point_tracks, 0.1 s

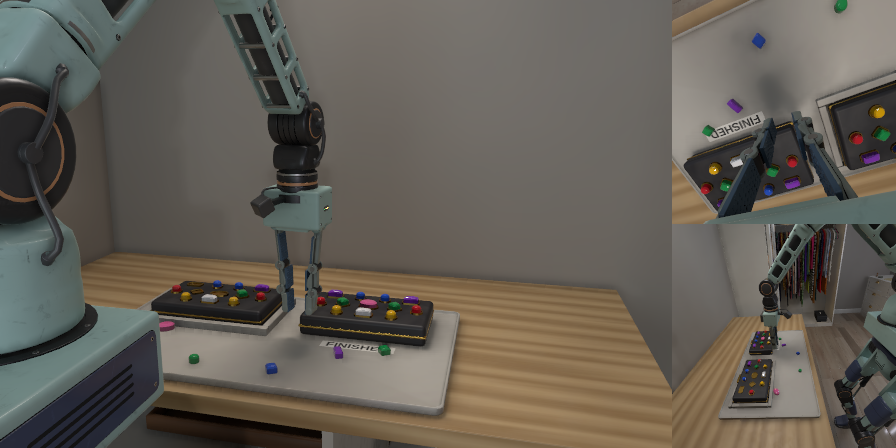R -59 120 979, 0 97 23, -94 -8 34, 27. Base. Camera 417, 0 -97 -23
0: (297.1, 225.2, 0.952)
1: (311.8, 299.4, 0.971)
2: (285.2, 296.0, 0.987)
base: (0.000, 0.000, 0.000)

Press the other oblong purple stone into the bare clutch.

0: (318.8, 237.5, 0.921)
1: (334.5, 312.4, 0.946)
2: (304.7, 311.6, 0.950)
